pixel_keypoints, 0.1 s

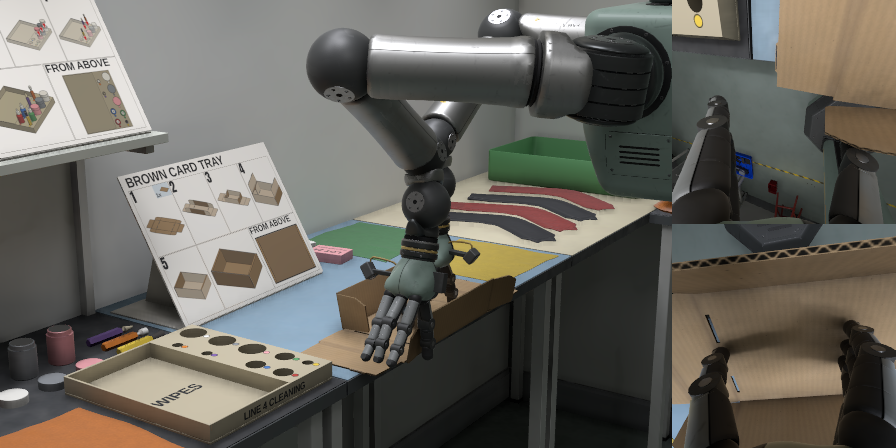R 175 155 1921, 1 97 25, -59 20 -78, 126, tips 0 -75 145, 23 73 146, 0 74 146, -23 74 147. L 107 199 1649, -15 99 1, 56 8 82, 126, tips 0 75 145, 23 -73 149, 0 -74 147, -23 -73 149. Base. Camera 646, -1 -97 -25

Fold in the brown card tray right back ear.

R595535500613614498575644503t500504502i500499500m500499500r500499501 L570573501583685501534687501t500501500i500495496m500500500r500495496 B500500500
